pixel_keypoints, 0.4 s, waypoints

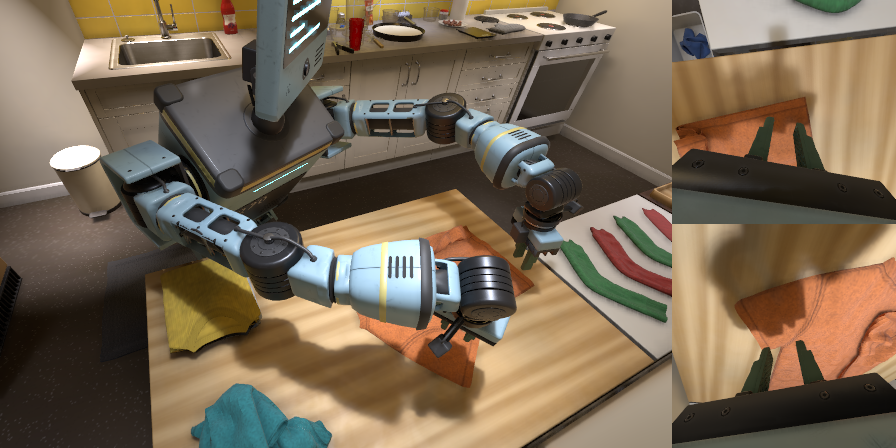R 229 199 631, 12 54 84, -84 -40 38, 34. L 443 83 789, 10 72 69, 7 68 -73, 28. Base. Camera 648, 4 -73 -68

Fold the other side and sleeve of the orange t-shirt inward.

R634657519641707494621671514 L705522501697580510681558505 B500500500
